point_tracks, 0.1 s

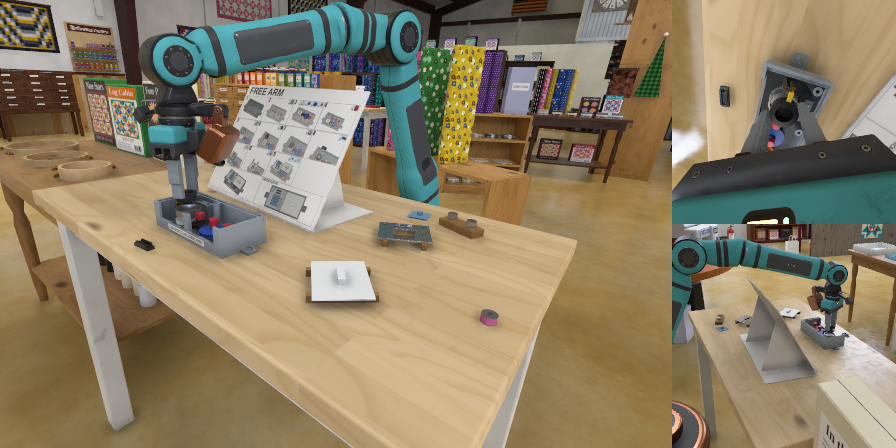R -289 -68 695, -4 93 36, 16 -35 92, 38. Base. Camera 277, 4 -93 -36
0: (177.0, 123.5, 0.651)
1: (176.0, 192.0, 0.668)
2: (192.7, 184.0, 0.722)
base: (0.000, 0.000, 0.000)

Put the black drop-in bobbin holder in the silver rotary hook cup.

0: (177.6, 127.6, 0.652)
1: (178.1, 195.1, 0.673)
2: (192.2, 188.2, 0.718)
